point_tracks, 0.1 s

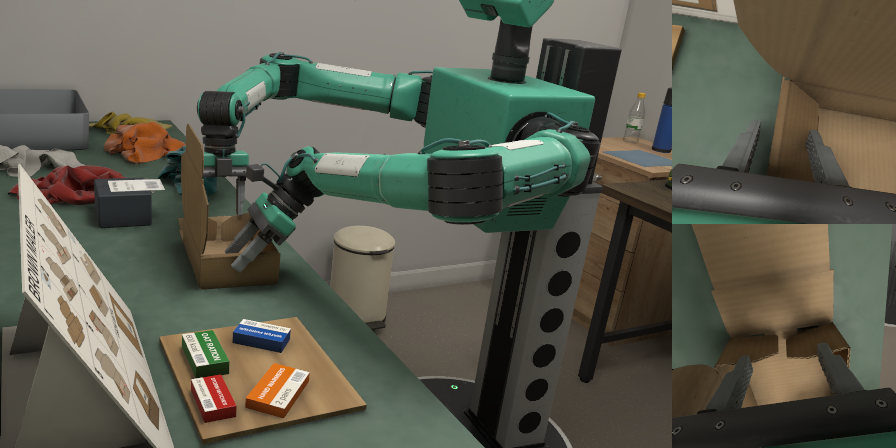R -242 -30 1453, -3 98 22, 93 -5 36, 71. L -182 61 1266, -67 74 6, -33 -36 87, 51. Base. Camera 1395, 8 -93 -35
0: (219.0, 151.5, 1.426)
1: (197.2, 209.6, 1.436)
2: (240.5, 207.9, 1.469)
10: (278.9, 207.3, 1.259)
11: (231.2, 248.5, 1.297)
12: (239.3, 264.3, 1.235)
base: (0.000, 0.000, 0.000)

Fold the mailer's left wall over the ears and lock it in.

0: (218.4, 156.8, 1.430)
1: (196.7, 214.8, 1.441)
2: (240.4, 212.6, 1.474)
10: (277.5, 218.0, 1.262)
11: (231.1, 259.9, 1.300)
12: (239.1, 275.8, 1.239)
